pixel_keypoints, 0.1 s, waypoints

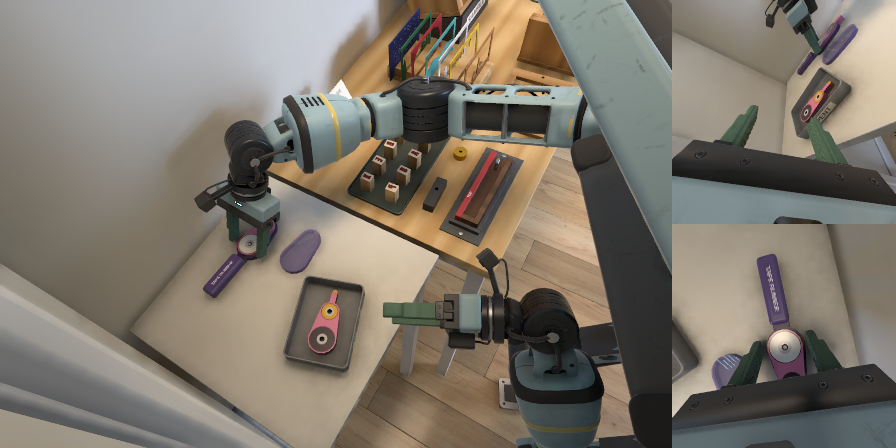R -169 35 884, -13 77 63, -82 -44 37, 60. L 90 135 691, -96 1 28, 27 31 91, 70. Base. Camera 774, -10 -53 -84

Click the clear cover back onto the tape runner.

R413444483428535485397507485 L642638499 B500500500
